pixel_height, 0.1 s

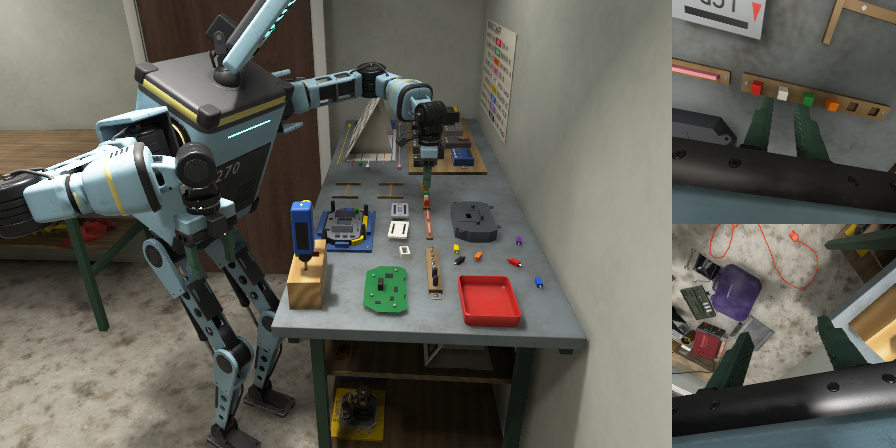R -266 506 863, 1 100 0, 64 0 76, 70. L 250 580 1429, -2 100 0, 11 0 99, 24. Base. Camera 650, -2 44 90, 100 4 0

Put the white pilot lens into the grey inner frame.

R213262144 L426181069500500499500 B500500500
